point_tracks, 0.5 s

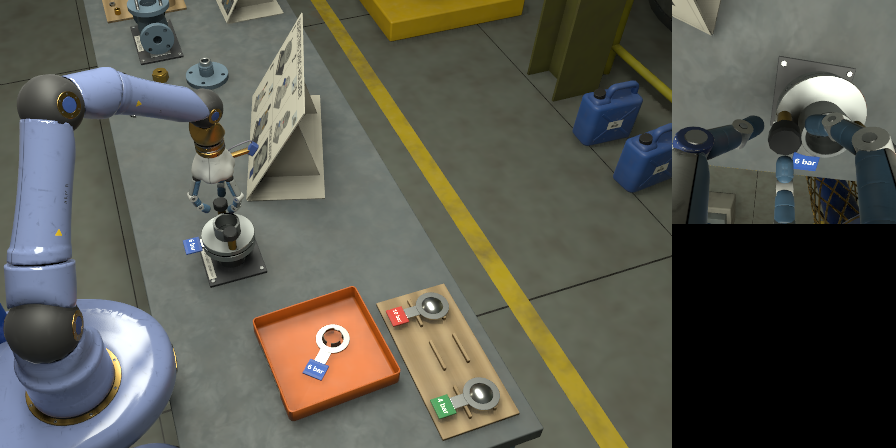R -253 -48 1528, 0 69 73, -3 73 -69, 44, tips 0 -30 146, 27 15 146, -25 16 147. Base. Camera 1222, 0 -68 -73
0: (211.4, 159.1, 1.441)
1: (220.5, 190.6, 1.550)
2: (216.3, 211.4, 1.506)
3: (0.000, -0.030, 0.146)
4: (0.027, 0.015, 0.146)
5: (-0.025, 0.016, 0.147)
base: (0.000, 0.000, 0.000)

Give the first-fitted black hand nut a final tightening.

0: (210.1, 152.5, 1.427)
1: (215.2, 180.3, 1.546)
2: (219.6, 210.3, 1.482)
3: (0.000, -0.047, 0.146)
4: (0.040, 0.023, 0.146)
5: (-0.041, 0.024, 0.147)
